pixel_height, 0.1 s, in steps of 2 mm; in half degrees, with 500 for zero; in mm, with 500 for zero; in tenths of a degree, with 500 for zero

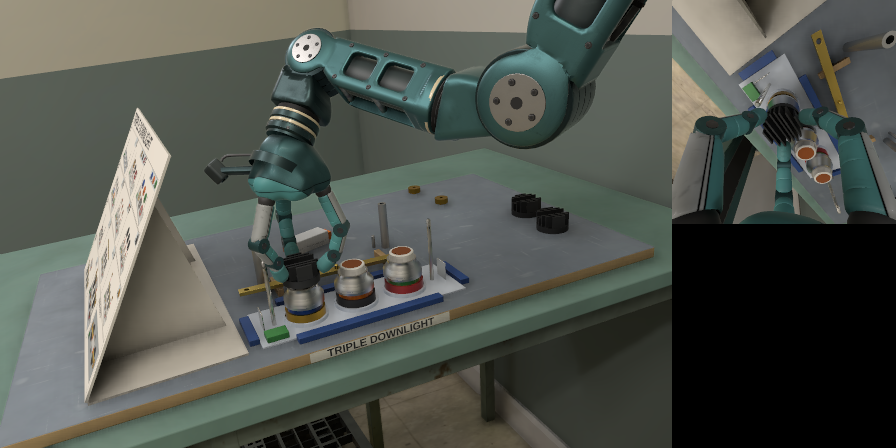R -81 302 670, -3 100 0, 65 2 76, 44, tips 0 -32 152, 25 15 153, -26 15 152. Base. Camera 1219, -4 36 93, 99 11 0

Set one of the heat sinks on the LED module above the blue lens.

R298261458500500500504t500497500i502501500m497501500 B500500500
